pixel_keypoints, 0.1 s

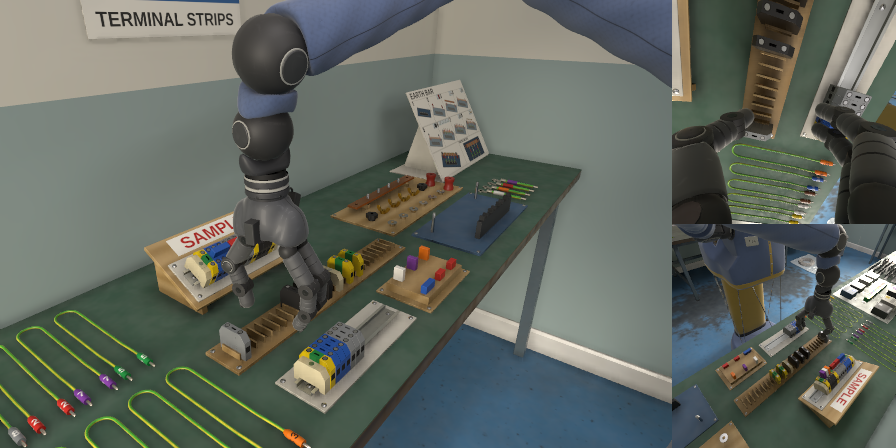R -92 120 692, 0 91 41, 91 17 -38, 80, tips 0 -52 177, 15 51 178, -15 50 179. Camera 473, 1 -91 -41

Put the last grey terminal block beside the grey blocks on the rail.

R404515484382611487440636484t500500500i500500500m500500499
